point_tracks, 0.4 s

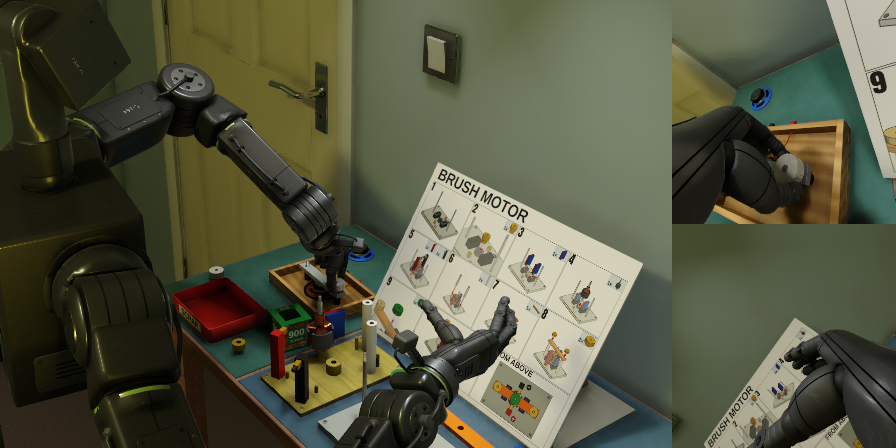R 165 104 1197, -2 -59 81, 100 -1 1, 81, tips 13 -10 103, 18 89 104, 3 90 105, -11 90 102, -24 88 86. L 1 105 1639, 0 90 43, -30 41 -86, 10, tips 10 -24 104, 13 -56 105, 6 -38 53, -9 -35 48, -18 -34 43. Base. Camera 884, 0 -89 -45
0: (478.1, 373.8, 1.100)
1: (425.3, 306.0, 1.197)
2: (504.7, 305.0, 1.198)
3: (0.013, -0.010, 0.103)
4: (0.018, 0.089, 0.104)
5: (0.003, 0.090, 0.105)
6: (-0.011, 0.090, 0.102)
7: (-0.024, 0.088, 0.086)
10: (335.9, 221.0, 1.588)
11: (333.0, 287.7, 1.626)
12: (338.4, 279.5, 1.652)
13: (0.010, -0.024, 0.104)
14: (0.013, -0.056, 0.105)
15: (0.006, -0.038, 0.053)
16: (-0.009, -0.035, 0.048)
17: (-0.018, -0.034, 0.043)
base: (0.000, 0.000, 0.000)

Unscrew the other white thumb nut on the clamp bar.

0: (479.5, 375.0, 1.099)
1: (426.5, 307.2, 1.196)
2: (506.0, 306.1, 1.197)
10: (336.8, 220.6, 1.585)
11: (337.3, 285.1, 1.631)
12: (335.9, 279.2, 1.649)
13: (0.016, -0.042, 0.098)
14: (0.016, -0.038, 0.099)
16: (-0.009, -0.036, 0.047)
17: (-0.018, -0.035, 0.043)
base: (0.000, 0.000, -0.001)
